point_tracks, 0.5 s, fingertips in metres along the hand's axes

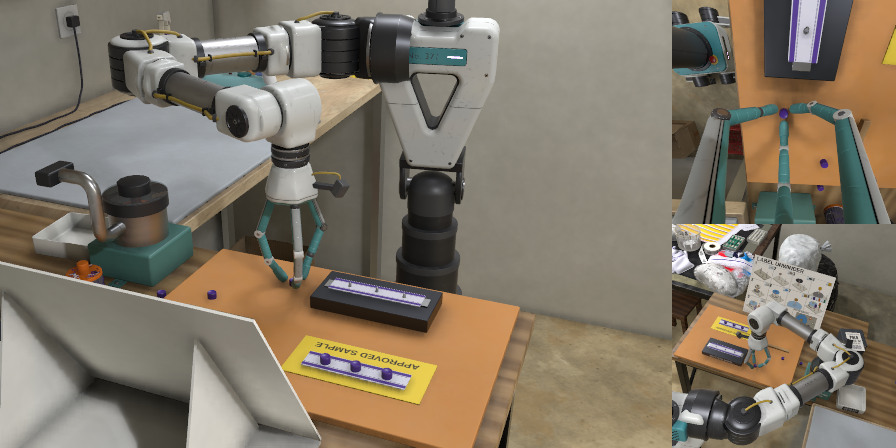R -70 88 1228, 0 90 43, -75 28 -60, 22, tips 0 -17 199, 15 8 199, -15 9 200. Camera 628, 0 -91 -42
0: (291.1, 210.0, 1.177)
1: (302.7, 271.8, 1.240)
2: (283.0, 279.9, 1.215)
3 thumb: (0.000, -0.017, 0.199)
4 index: (0.015, 0.008, 0.199)
5 middle: (-0.015, 0.009, 0.200)

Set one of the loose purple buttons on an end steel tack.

0: (291.1, 212.2, 1.179)
1: (300.4, 274.8, 1.240)
2: (285.2, 281.1, 1.220)
3 thumb: (0.000, -0.012, 0.199)
4 index: (0.011, 0.006, 0.199)
5 middle: (-0.011, 0.006, 0.200)
